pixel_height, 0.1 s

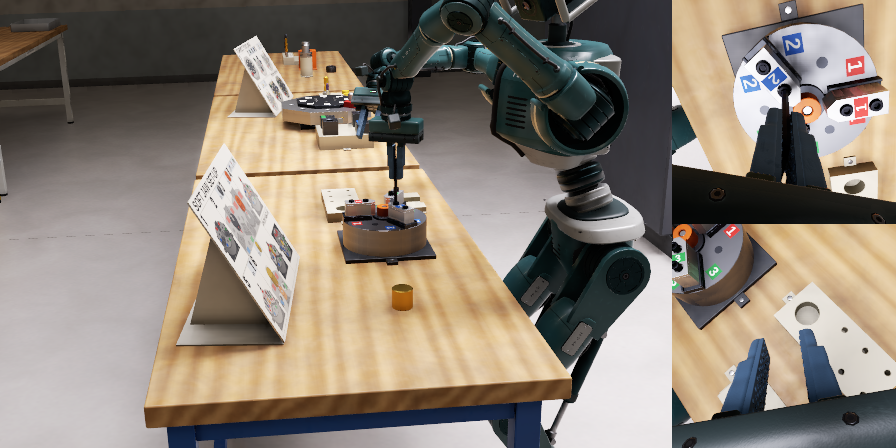R 65 493 2154, -26 77 -58, -91 1 42, 26. L 119 512 1845, 0 100 -1, -94 0 33, 6. Base. Camera 692, -1 32 95, 100 2 0

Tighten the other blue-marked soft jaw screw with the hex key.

R366133199 L395174176500500500494 B500500500
